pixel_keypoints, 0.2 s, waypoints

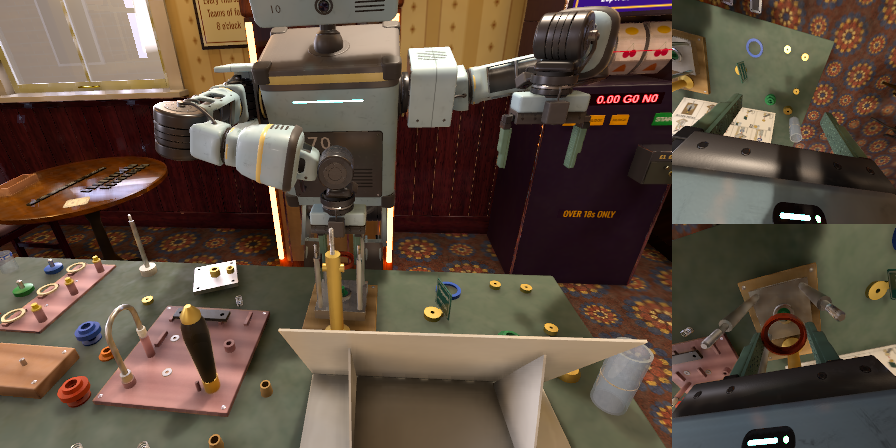R 11 74 792, 5 88 48, 99 1 -13, 58. L 376 -120 679, 4 88 47, 99 2 -13, 110. Base. Camera 1346, -5 -88 -47

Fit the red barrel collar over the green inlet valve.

R502522546490589541520590544 L712305499734404500661405500 B499500500
